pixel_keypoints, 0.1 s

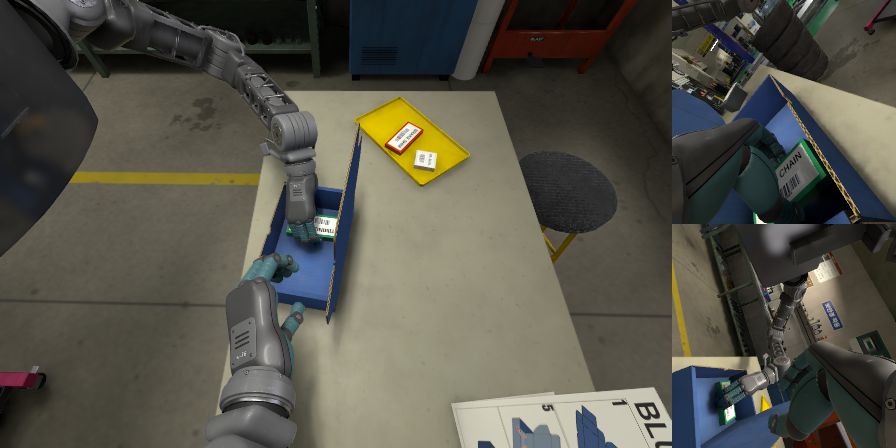R -65 93 422, 35 -14 93, -50 -86 5, 34, tips 15 22 124, 20 71 125, 4 72 125, -12 72 121. L -60 7 735, 27 51 81, 15 -86 49, 53, tips 14 -7 124, 20 -74 125, 4 -75 125, -13 -74 122. Base. Camera 667, -2 -50 -87

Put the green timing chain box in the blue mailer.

R392664500460626500442577500t500499500i500500500m500500500r500500500 L454462510476490503472522513t499481499i500510498m500506499r500503499
